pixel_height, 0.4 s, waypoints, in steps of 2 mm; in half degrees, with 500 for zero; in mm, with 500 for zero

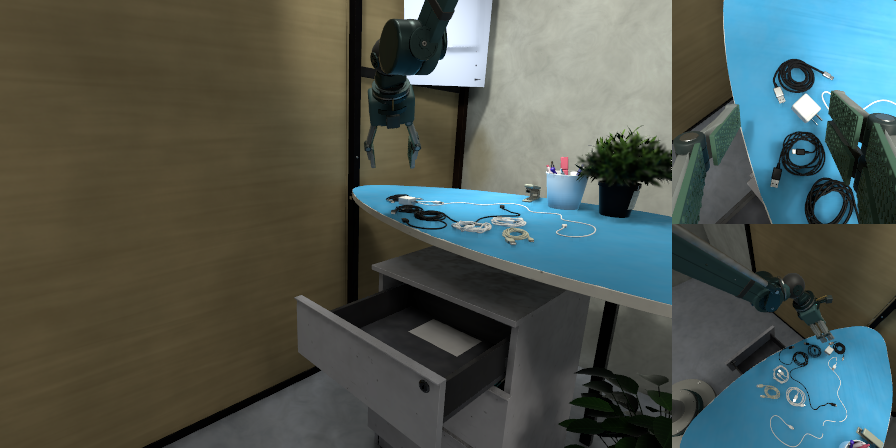R 157 114 1140, 12 81 58, 99 -11 -5, 94. Camera 998, 0 26 97, 100 0 0

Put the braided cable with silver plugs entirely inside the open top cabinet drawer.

R397173413495504499496
